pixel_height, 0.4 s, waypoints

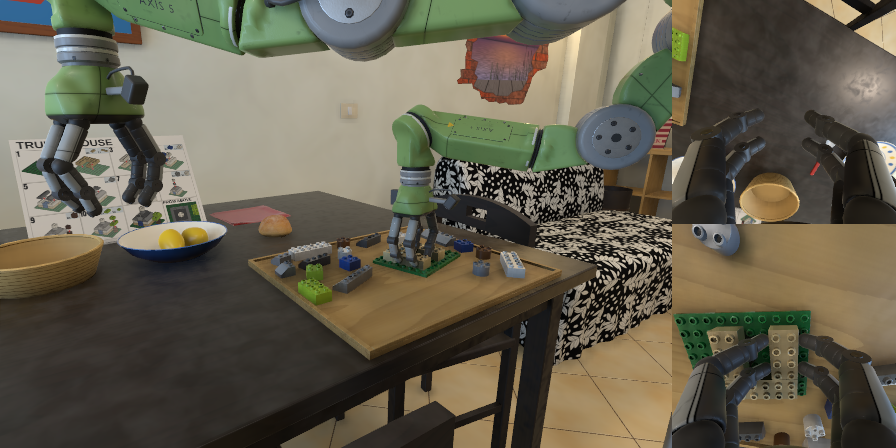R 157 269 749, 2 100 -1, -65 1 -76, 31, tips 19 -23 145, 18 23 146, -18 23 145, -18 -23 145. L -274 88 462, 0 100 0, -55 0 -84, 44, tips 18 30 147, 18 -30 146, -18 -30 146, -18 30 146. Base. Camera 303, 0 26 97, 100 1 0

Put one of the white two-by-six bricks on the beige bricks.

R418238069500507500514t499493501i500507501m500507501r500493501 L111198214500500500501i500500501m500500501r500500501 B500500500
